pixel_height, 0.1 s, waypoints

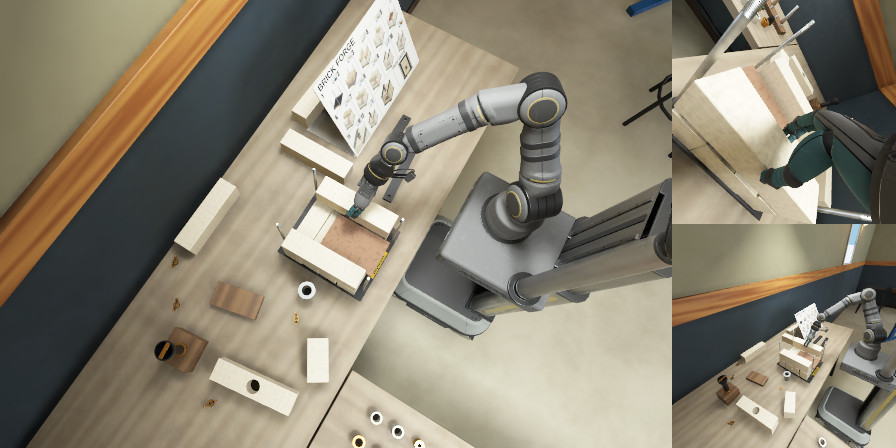R 62 1089 363, -19 97 11, -52 0 -86, 51, tips 12 9 105, 18 73 106, 4 73 105. Base. Camera 1243, 0 96 27, 100 0 0

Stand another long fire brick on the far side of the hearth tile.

R357204142500500502486t501526495i499483498m500491498 B500501500
